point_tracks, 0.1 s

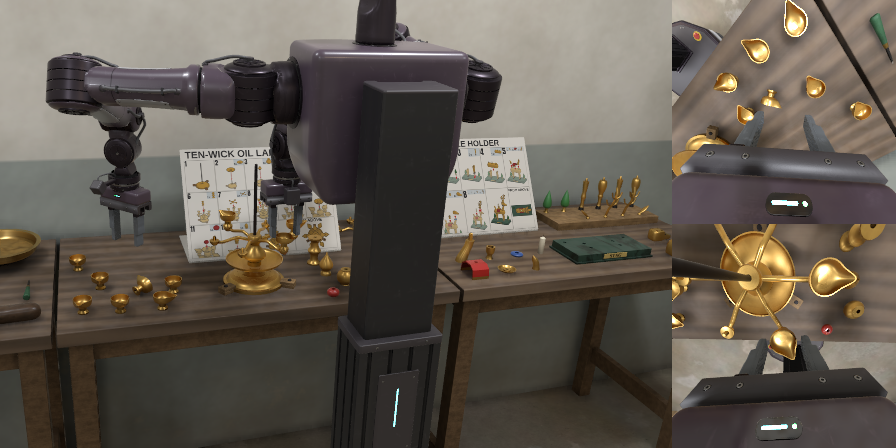R -119 15 1625, -6 94 35, 90 -10 42, 48. L -479 30 1605, -6 93 35, -88 -21 42, 57. Base. Camera 1536, 6 -93 -35
0: (285.8, 180.1, 1.583)
1: (270.0, 231.0, 1.610)
2: (297.3, 228.1, 1.639)
10: (124.0, 186.5, 1.562)
11: (113.9, 232.6, 1.621)
12: (139.4, 240.0, 1.589)
base: (0.000, 0.000, 0.000)

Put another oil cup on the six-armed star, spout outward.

0: (294.7, 172.7, 1.595)
1: (278.9, 223.4, 1.622)
2: (305.8, 220.6, 1.651)
10: (111.1, 197.0, 1.535)
11: (99.1, 244.5, 1.587)
12: (129.0, 250.2, 1.568)
